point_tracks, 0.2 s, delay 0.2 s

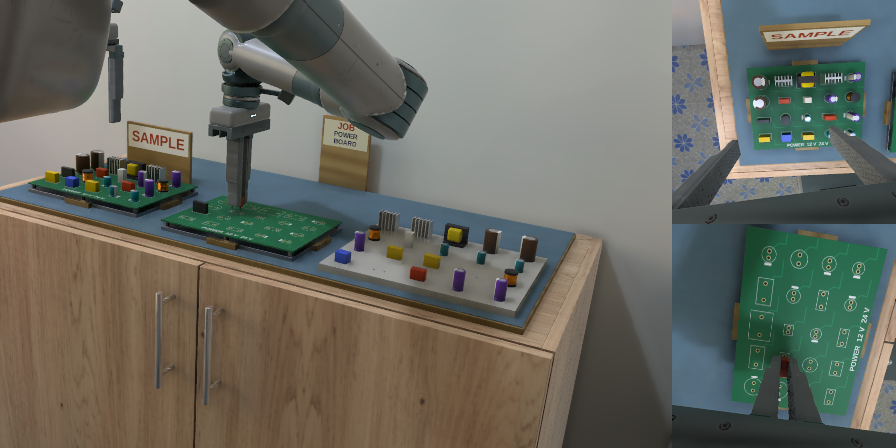R -176 -47 1356, -8 95 31, -42 25 -87, 10. L -476 -213 1429, -8 95 31, 94 17 -30, 128. Base. Camera 446, 8 -95 -31
0: (239.2, 130.6, 1.319)
1: (240.8, 195.0, 1.369)
2: (231.7, 198.7, 1.343)
10: (80.7, 45.0, 1.392)
11: (115.8, 115.2, 1.407)
12: (49.6, 105.0, 1.451)
base: (0.000, 0.000, 0.000)

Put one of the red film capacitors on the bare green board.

0: (239.3, 136.7, 1.323)
1: (240.6, 200.8, 1.373)
2: (232.1, 204.4, 1.348)
10: (80.8, 45.0, 1.392)
11: (115.8, 115.3, 1.407)
12: (49.6, 105.0, 1.451)
